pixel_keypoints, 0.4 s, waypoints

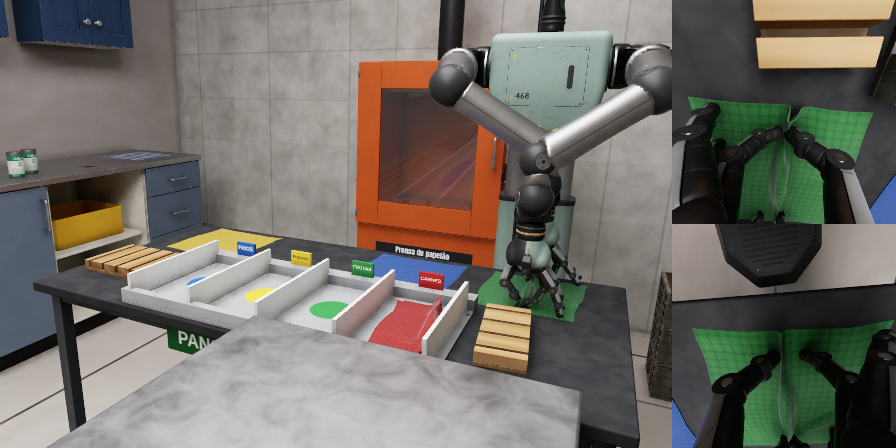R 500 130 1324, -1 97 25, 89 12 -43, 20, tips 0 -13 145, 23 99 133, 0 25 146, -23 99 132. L 416 171 1168, -1 97 25, -90 -12 43, 0, tips 0 9 144, 23 -78 145, 0 -8 145, -23 -77 145. Base. Camera 460, 1 -97 -25

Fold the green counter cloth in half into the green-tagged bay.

R700508500686573502705578499t500502500i500503497m500506500r500500500 L690537501680612500689615500t500487494i500500499m500519490r500500500 B500500500
